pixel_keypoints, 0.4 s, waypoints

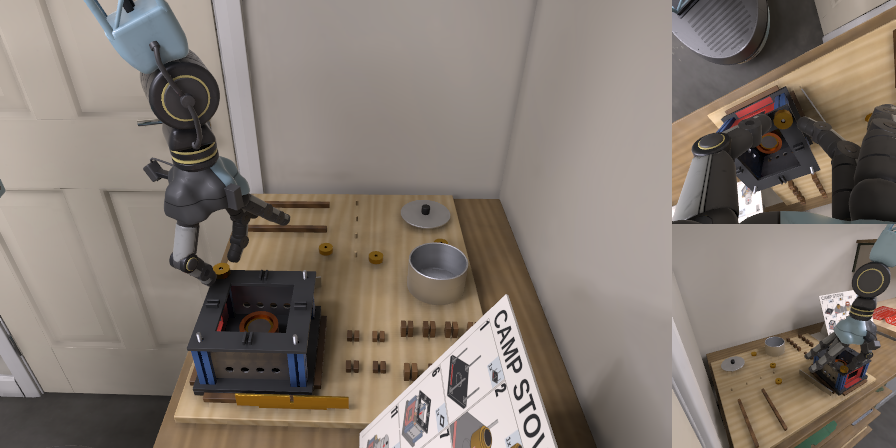R -177 56 775, 4 80 60, 52 -53 67, 35, tips 0 -30 176, 30 119 162, 0 29 179, -30 123 158. Base. Camera 634, -2 -81 -58

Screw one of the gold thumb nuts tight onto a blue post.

R371457500388572496380536506t500500500i500506494m500500500r500502499 B500500500
